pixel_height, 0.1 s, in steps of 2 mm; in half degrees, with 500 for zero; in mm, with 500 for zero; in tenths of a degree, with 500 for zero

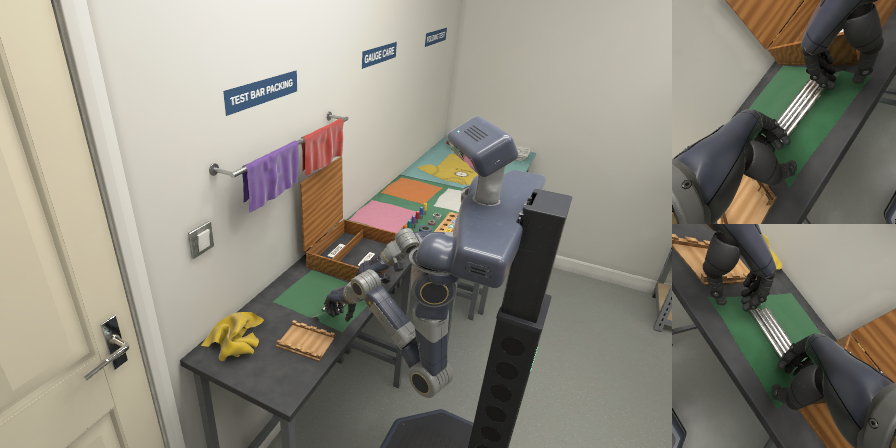R 123 995 1331, -5 100 0, -100 -5 9, 26, tips 15 27 124, 21 67 125, 4 67 125, -13 68 122, -27 70 110. L 37 994 1203, -3 100 4, 56 5 -82, 26, tips 15 -27 124, 21 -67 125, 4 -67 125, -12 -68 122, -27 -70 109. Base. Camera 1831, 1 48 88, 100 -1 0

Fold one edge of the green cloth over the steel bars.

R366292412500500500501t500500500i500500500m500500500r500500500l500500500 L343316413500500500500t500501500i500500500m500500500r500499500l500500500 B500500500
